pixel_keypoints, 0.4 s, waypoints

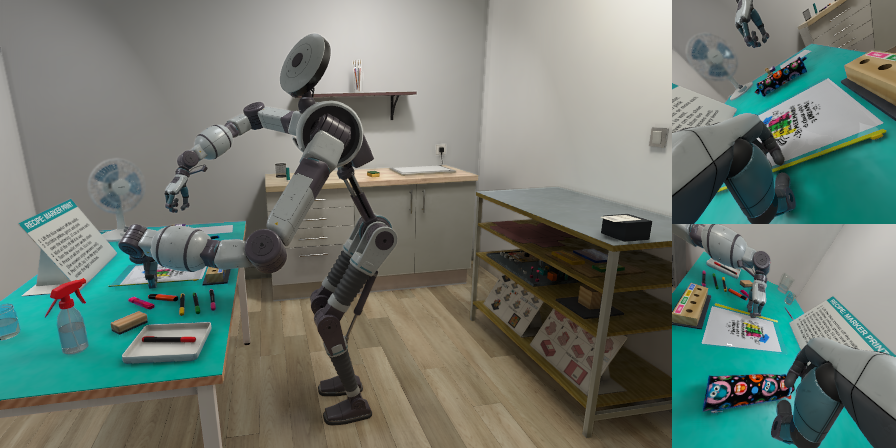R -724 -57 2003, 3 96 27, -44 25 -86, 12, tips 24 35 133, 26 81 135, 9 54 93. L -675 226 1609, 1 94 33, 35 30 -89, 6, tips 24 -40 132, 26 -77 135, 9 -54 93. Base. Camera 619, -3 -96 -26

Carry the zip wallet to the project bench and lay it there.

R340442500345480497342481503t500500500i500501500m500500500 L313546502318592505318589499t500496501i501504500m500500500 B500500500
